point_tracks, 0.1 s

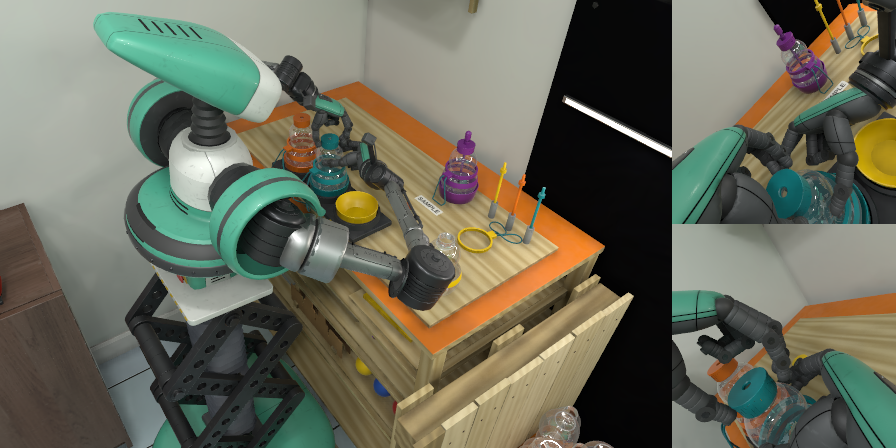R -8 -179 1466, -86 -2 52, 43 -60 68, 59, tips 15 12 125, 23 87 127, 6 86 125, -10 43 56, -22 42 51. L -13 -215 1441, -2 75 66, -93 23 -28, 51, tips 15 -14 125, 24 -79 125, 6 -80 125, -10 -40 66, -21 -39 59. Base. Camera 1848, 2 -75 -66
0: (372.9, 152.4, 1.404)
1: (325.4, 162.3, 1.439)
2: (338.4, 146.8, 1.493)
3: (0.015, 0.012, 0.125)
4: (0.023, 0.087, 0.127)
5: (0.006, 0.086, 0.125)
6: (-0.010, 0.043, 0.056)
7: (-0.022, 0.042, 0.051)
10: (330.4, 97.2, 1.362)
11: (316.8, 141.8, 1.431)
12: (342.6, 136.7, 1.451)
13: (0.015, -0.014, 0.125)
14: (0.024, -0.079, 0.125)
15: (0.006, -0.080, 0.125)
16: (-0.010, -0.040, 0.066)
17: (-0.021, -0.039, 0.059)
base: (0.000, 0.000, 0.000)

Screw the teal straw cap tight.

0: (373.1, 152.5, 1.404)
1: (326.8, 160.8, 1.444)
2: (337.4, 148.2, 1.488)
3: (0.016, 0.043, 0.118)
4: (0.023, 0.081, 0.128)
5: (0.006, 0.062, 0.120)
7: (-0.021, 0.042, 0.051)
10: (330.9, 97.1, 1.363)
11: (320.7, 144.6, 1.422)
12: (339.4, 133.8, 1.462)
13: (0.015, -0.013, 0.125)
17: (-0.022, -0.039, 0.059)
